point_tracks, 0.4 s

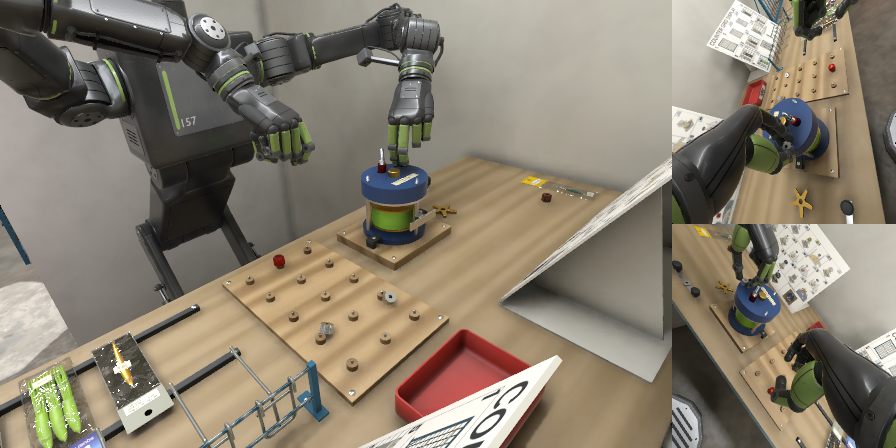R -88 -98 661, 6 86 50, 92 15 -37, 13, tips 18 27 106, 18 67 108, 6 43 74, -10 40 66, -22 39 60. L 125 -126 737, 8 87 49, 29 -49 82, 9, tips 16 -35 124, 24 -58 125, 6 -59 125, -10 -42 56, -22 -42 51. Base. Camera 408, -7 -87 -49
0: (273.3, 92.9, 0.602)
1: (275.0, 164.6, 0.668)
2: (291.9, 166.5, 0.655)
3: (0.018, 0.027, 0.106)
4: (0.018, 0.067, 0.108)
5: (0.006, 0.043, 0.074)
6: (-0.010, 0.040, 0.066)
7: (-0.022, 0.039, 0.060)
10: (401.1, 91.1, 0.678)
11: (401.8, 153.9, 0.749)
12: (399.5, 159.1, 0.725)
13: (0.016, -0.035, 0.124)
14: (0.024, -0.058, 0.125)
15: (0.006, -0.059, 0.125)
16: (-0.010, -0.042, 0.056)
17: (-0.022, -0.042, 0.051)
base: (0.000, 0.000, 0.000)

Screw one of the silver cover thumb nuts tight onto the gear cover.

0: (273.1, 92.8, 0.601)
1: (274.8, 164.6, 0.668)
2: (291.8, 166.4, 0.655)
3: (0.018, 0.026, 0.106)
4: (0.017, 0.068, 0.108)
5: (0.006, 0.044, 0.074)
7: (-0.021, 0.039, 0.059)
10: (402.0, 90.1, 0.676)
11: (400.4, 153.7, 0.745)
12: (401.1, 157.4, 0.728)
14: (0.024, -0.059, 0.125)
15: (0.006, -0.060, 0.125)
16: (-0.010, -0.041, 0.056)
17: (-0.021, -0.041, 0.052)
